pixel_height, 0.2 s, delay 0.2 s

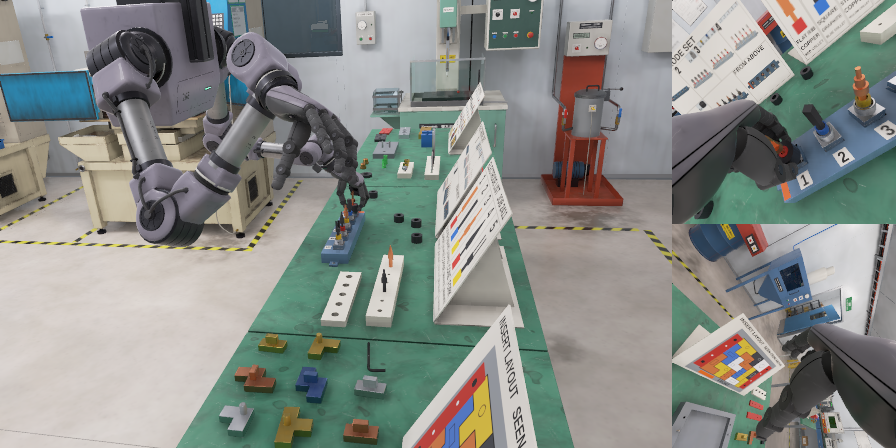R -46 223 727, -9 82 -57, 89 -19 -41, 96, tips 15 -12 123, 26 105 124, 5 106 125, -16 106 122, -40 102 103. L 19 603 1631, 0 100 1, -98 -1 19, 27, tips 15 -27 124, 23 -70 125, 5 -67 125, -11 -40 66, -27 -38 59. Base. Camera 666, -2 38 93, 100 6 0

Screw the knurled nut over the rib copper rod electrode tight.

R312177443500500500500 L352205064499601501483t501485496i499509498m500509498r500500495l500500497 B500500500
